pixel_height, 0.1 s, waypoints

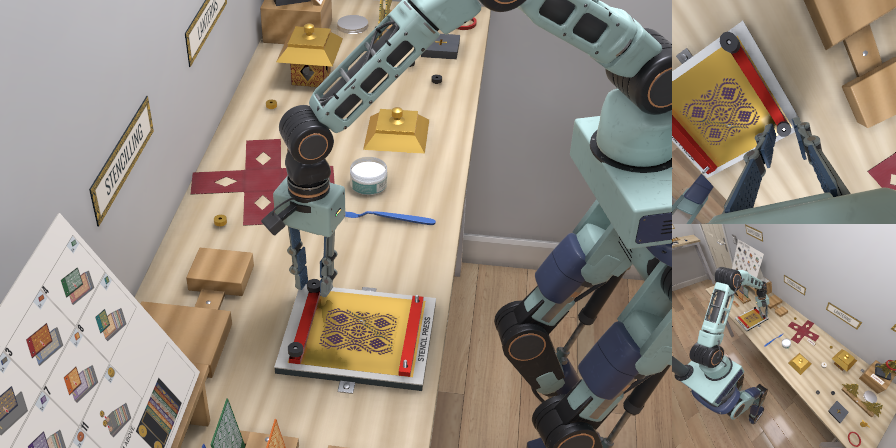R -65 1107 1234, 0 100 0, -90 0 43, 32. Base. Camera 1157, -2 63 78, 100 3 0

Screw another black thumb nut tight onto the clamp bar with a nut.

R313278050500424500500 B500500500
